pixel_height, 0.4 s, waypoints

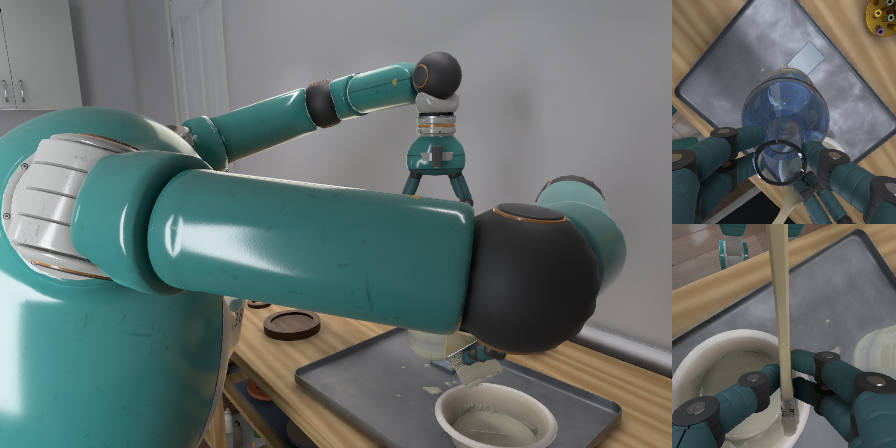R 174 307 593, -42 88 22, -8 -28 96, 1, tips 0 -8 145, 12 11 146, -12 11 146. L 154 167 742, 0 100 0, 99 0 -14, 26, tips 0 21 145, 12 -21 146, -12 -22 146. Base. Camera 447, -1 21 98, 100 3 0

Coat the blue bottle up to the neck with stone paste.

R444343134507484449499t500530481i500476487m500478489 L433226281500499500486t500470486i500524489m500525490 B500500500
